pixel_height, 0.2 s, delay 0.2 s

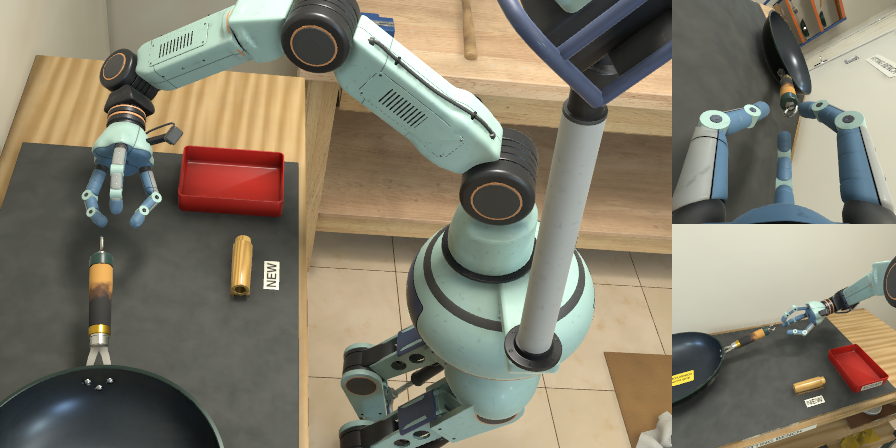R -205 953 904, 7 26 -96, -86 -48 -19, 39, tips 0 -28 147, 24 13 146, -24 14 146. Base. Camera 1102, 9 72 69, 99 -13 0

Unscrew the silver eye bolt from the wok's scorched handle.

R117209151500500500501t500499500i500500500m499500500 B500500500
